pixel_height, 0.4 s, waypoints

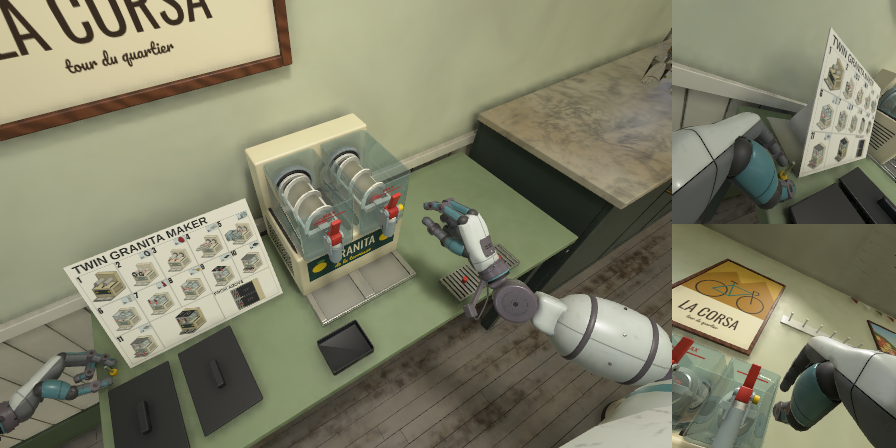R 208 584 531, -61 22 76, -2 -96 26, 8, tips 21 38 153, 24 79 155, 9 54 93. L -584 844 263, 84 50 22, 29 -6 -96, 12, tips 22 -35 153, 23 -81 155, 9 -55 93. Base. Camera 869, -2 75 66, 100 2 0

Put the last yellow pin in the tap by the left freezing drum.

R429214285500500500501t500500500i500500500m500500501 L105371025500500500492t499495500i500504500m500500500 B500500500
